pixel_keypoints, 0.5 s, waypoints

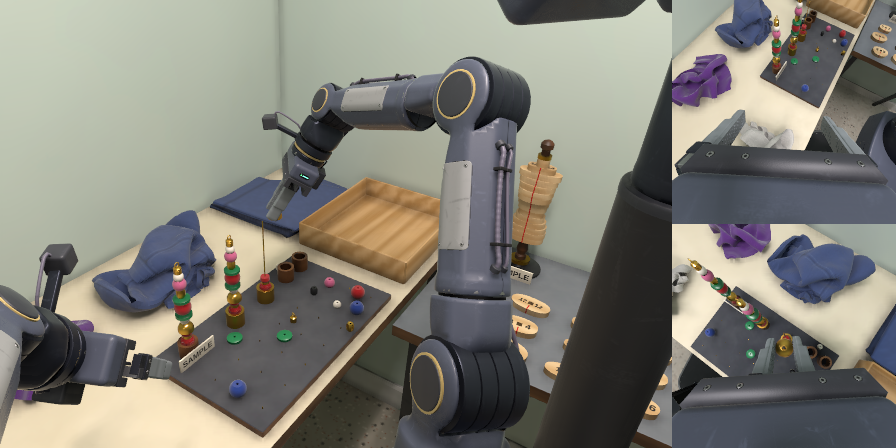R -115 -27 995, -52 76 38, -11 -50 86, 25. L -258 161 620, 7 33 94, 99 9 -11, 110. Camera 1489, 3 -86 -51

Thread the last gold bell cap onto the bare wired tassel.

R457402498426487501425472496 L220691500
